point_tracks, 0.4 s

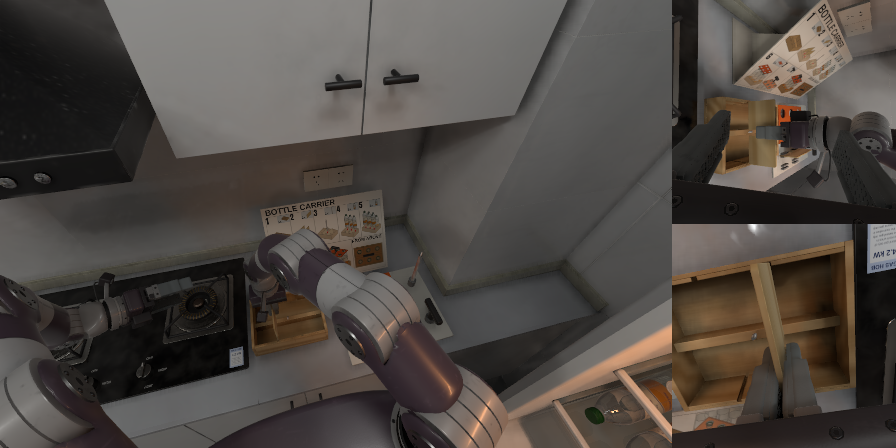R -189 257 906, 0 68 73, -97 17 -17, 7. L -389 171 753, 66 -15 74, 58 -52 -63, 94. Base. Head -16 47. Camera 1747, 0 -69 -73
0: (265.7, 287.3, 0.818)
1: (276.8, 307.2, 0.908)
2: (267.7, 309.2, 0.904)
10: (123.3, 308.5, 0.665)
11: (185.8, 282.0, 0.718)
12: (174.2, 299.4, 0.789)
base: (0.000, 0.000, 0.000)
head: (-0.271, 0.814)

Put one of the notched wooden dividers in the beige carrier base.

0: (266.3, 289.0, 0.824)
1: (276.1, 308.8, 0.913)
2: (269.3, 310.3, 0.910)
10: (123.4, 308.5, 0.665)
11: (185.8, 282.0, 0.718)
12: (174.2, 299.4, 0.789)
